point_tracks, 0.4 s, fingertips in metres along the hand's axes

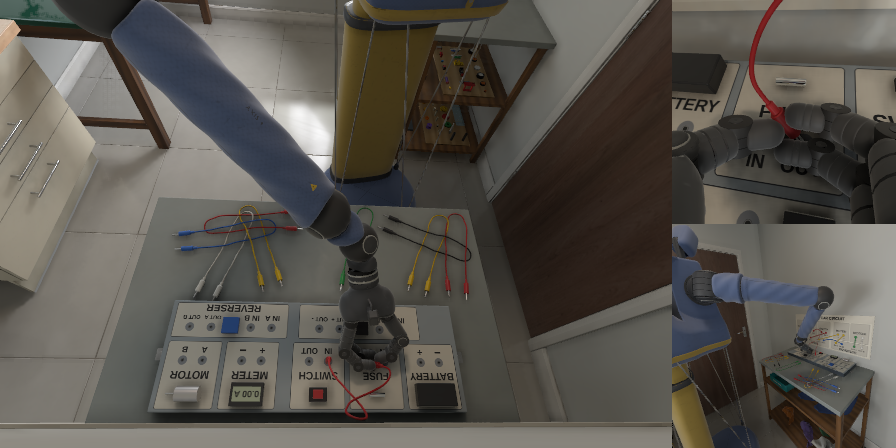R 81 290 702, 14 97 20, -99 14 1, 0, tips 0 -11 159, 15 10 161, -15 3 158. Base. Camera 793, 8 -51 -86
0: (366.7, 309.4, 0.678)
1: (378.6, 361.6, 0.702)
2: (369.1, 363.0, 0.702)
3 thumb: (0.000, -0.011, 0.159)
4 index: (0.015, 0.010, 0.161)
5 middle: (-0.015, 0.003, 0.158)
base: (0.000, 0.000, 0.000)

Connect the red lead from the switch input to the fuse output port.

0: (367.0, 310.9, 0.667)
1: (375.9, 359.8, 0.705)
2: (366.3, 360.2, 0.706)
3 thumb: (0.000, -0.002, 0.153)
4 index: (0.015, -0.001, 0.156)
5 middle: (-0.015, 0.001, 0.156)
